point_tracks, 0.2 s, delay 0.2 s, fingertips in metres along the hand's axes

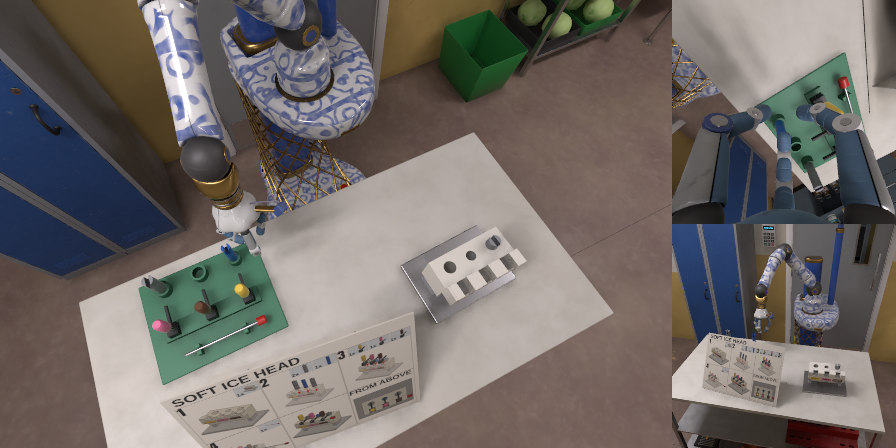R -181 32 793, 10 54 84, -57 72 -40, 34, tips 0 -25 147, 21 12 147, -22 13 147. Base. Camera 886, -2 -40 -92
0: (232.4, 205.9, 0.693)
1: (258.9, 228.9, 0.804)
2: (242.4, 247.5, 0.783)
3 thumb: (0.000, -0.025, 0.147)
4 index: (0.021, 0.012, 0.147)
5 middle: (-0.022, 0.013, 0.147)
base: (0.000, 0.000, 0.000)

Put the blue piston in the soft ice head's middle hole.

0: (197.3, 207.5, 0.705)
1: (228.1, 230.0, 0.817)
2: (210.7, 248.1, 0.795)
4 index: (0.022, 0.012, 0.147)
